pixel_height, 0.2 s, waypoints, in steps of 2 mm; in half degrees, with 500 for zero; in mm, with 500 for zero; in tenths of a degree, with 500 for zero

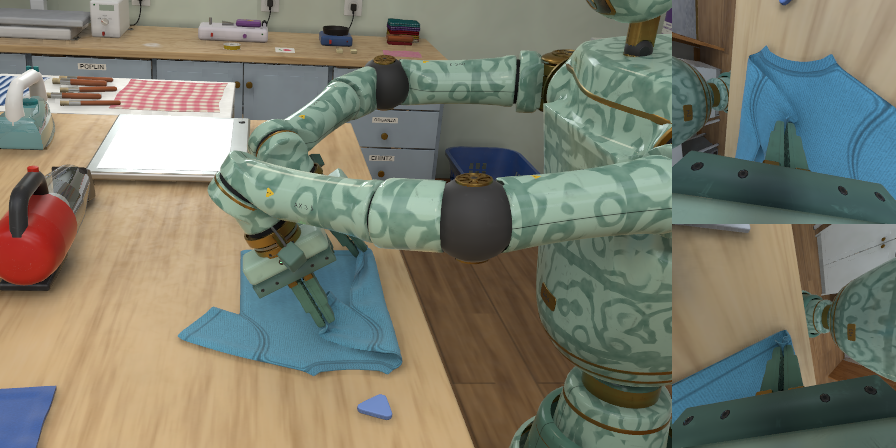R 65 529 1138, 64 77 6, 77 -64 8, 3. L 13 521 902, 50 86 5, -86 50 -10, 3. Base. Camera 1433, 2 40 92, 100 -6 0

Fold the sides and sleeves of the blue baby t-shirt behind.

R354246452500500500497 L323315455500500500497 B500500500
